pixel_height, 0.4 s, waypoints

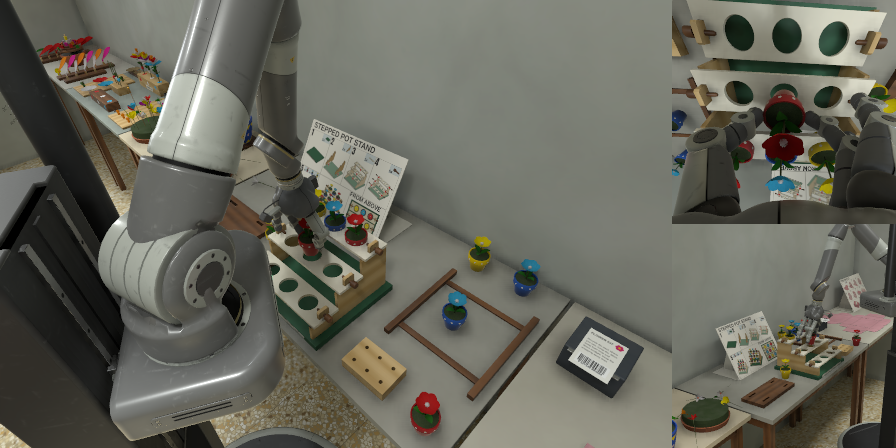R -111 664 779, 11 99 10, -67 0 74, 54, tips 0 -40 176, 30 95 176, 0 37 178, -30 99 175. Base. Camera 856, -4 63 78, 100 6 0

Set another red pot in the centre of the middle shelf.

R308237182500499500486t500508499i500500500m500487497r500500500 B500500501
